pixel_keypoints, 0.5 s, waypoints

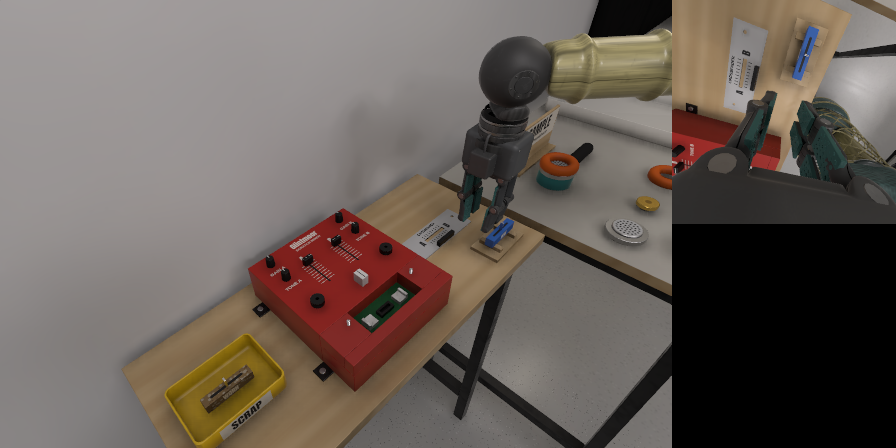R 242 -21 683, 5 76 65, 70 44 -56, 30. Camera 564, -6 -75 -65

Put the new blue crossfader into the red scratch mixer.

R686386575657465565683483568
